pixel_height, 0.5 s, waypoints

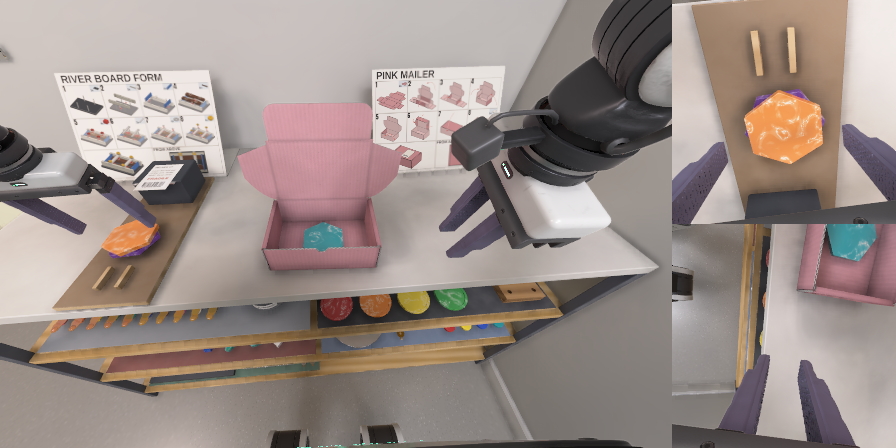R 178 258 221, -1 96 28, -4 -28 96, 32. L -458 329 322, -3 97 24, -99 0 -14, 125. Base. Camera 420, 0 72 70, 100 0 0

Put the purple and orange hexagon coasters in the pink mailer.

R452237162 L132235038 B500500500
